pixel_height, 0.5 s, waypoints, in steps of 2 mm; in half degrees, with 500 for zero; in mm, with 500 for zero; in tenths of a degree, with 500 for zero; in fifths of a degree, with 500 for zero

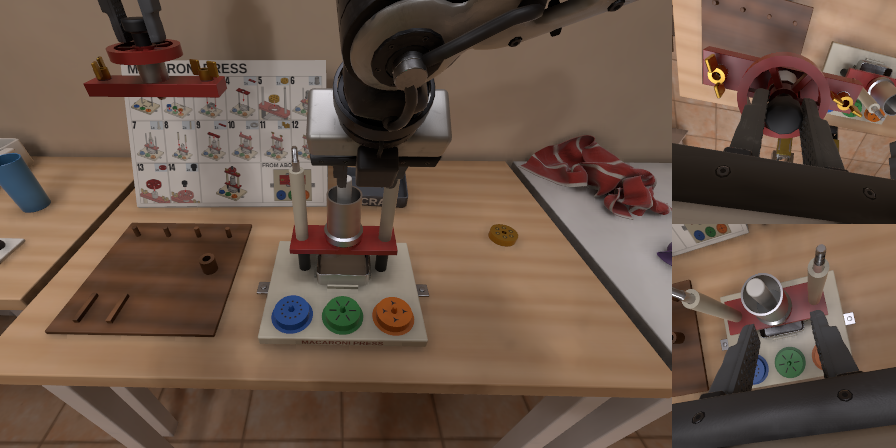R 35 190 310, 2 82 57, 100 0 -3, 45. L -227 63 423, 0 100 0, 100 0 -2, 28. Base. Head 0 40. Camera 1205, 0 64 76, 100 0 0

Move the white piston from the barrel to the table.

R344180487500500500500 L138027572500500500491 B500500500 E501500
